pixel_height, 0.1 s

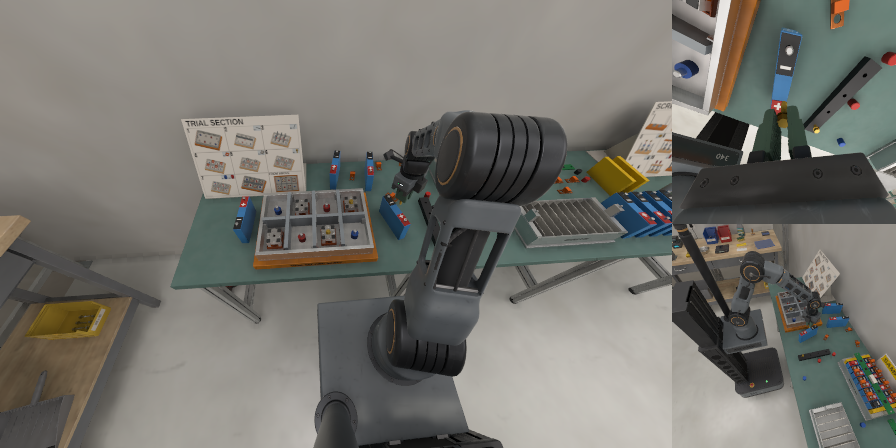R 219 547 486, 1 100 1, 72 -1 69, 12. Base. Head -5 56. Camera 718, 0 83 56, 100 0 0

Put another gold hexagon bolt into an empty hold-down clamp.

R386193170499471501488 E500499
